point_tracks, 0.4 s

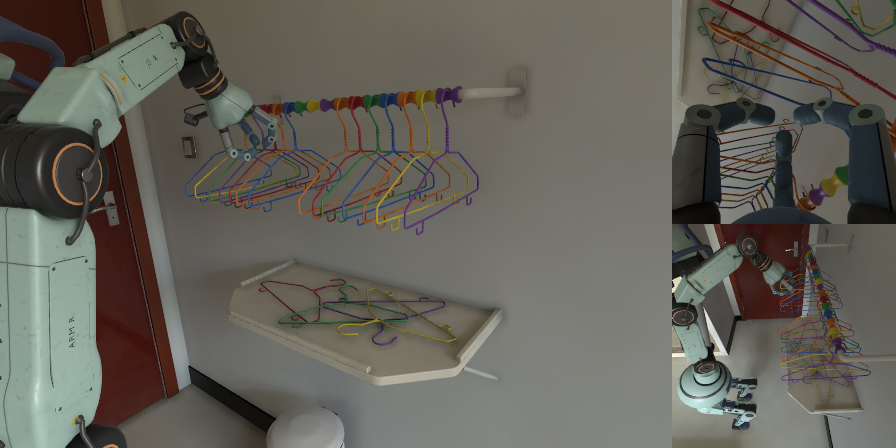R -160 -160 863, 43 59 68, 50 -78 37, 22, tips 0 -18 133, 17 9 133, -16 9 132. Base. Camera 490, -7 -96 -27
0: (224.3, 101.7, 0.781)
1: (253.4, 154.1, 0.855)
2: (264.7, 140.0, 0.870)
3: (0.000, -0.018, 0.133)
4: (0.017, 0.009, 0.133)
5: (-0.016, 0.009, 0.132)
base: (0.000, 0.000, 0.000)

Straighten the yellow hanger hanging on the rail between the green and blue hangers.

0: (224.5, 101.6, 0.781)
1: (253.6, 154.2, 0.855)
2: (265.0, 139.9, 0.870)
4: (0.016, 0.009, 0.132)
5: (-0.016, 0.010, 0.132)
base: (0.002, 0.065, 0.000)
